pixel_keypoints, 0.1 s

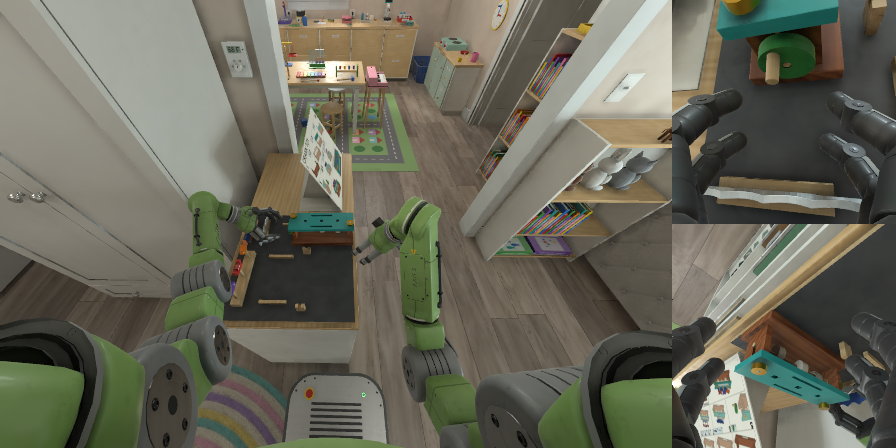R 111 63 697, -23 29 93, -71 60 -37, 100, tips 18 -58 147, 18 58 147, -18 58 147, -18 -58 147. L -234 15 865, 69 28 66, 1 92 -40, 61, tips 18 38 147, 18 -39 147, -18 -38 146, -18 37 146. Base. Camera 750, -1 -62 -78

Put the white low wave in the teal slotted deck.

R552515500547510502520549497t500500500i500501500m500500500r500500500 L409489497438516501440491495t500498500i500502500m500501500r500499500 B500500500
